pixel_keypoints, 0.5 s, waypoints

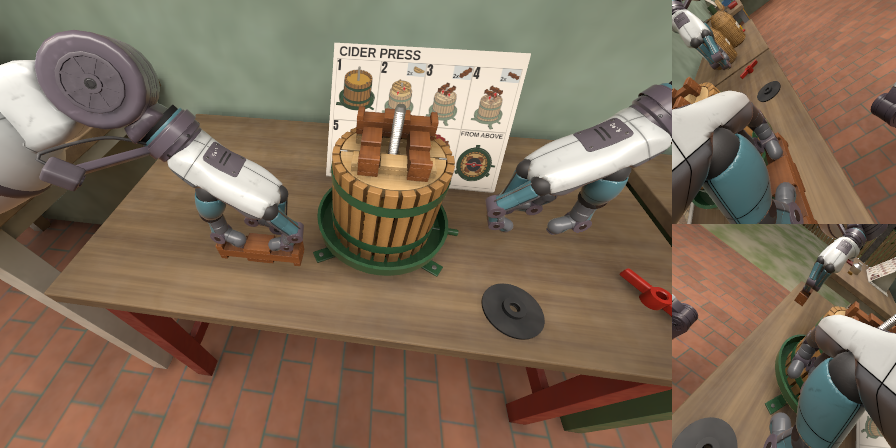R 270 7 416, -2 66 75, -100 -3 -1, 30, tips 24 23 134, 24 93 136, 9 54 93. L -112 31 432, 1 66 76, -99 -9 10, 19, tips 24 -30 134, 25 -84 136, 9 -55 79. Base. Camera 504, 0 -65 -76

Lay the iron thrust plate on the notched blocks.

R733540679703602648671603645t500500500i500500500m500500500 L480285312475429348495431350t501486495i502514494m500500499 B500500500
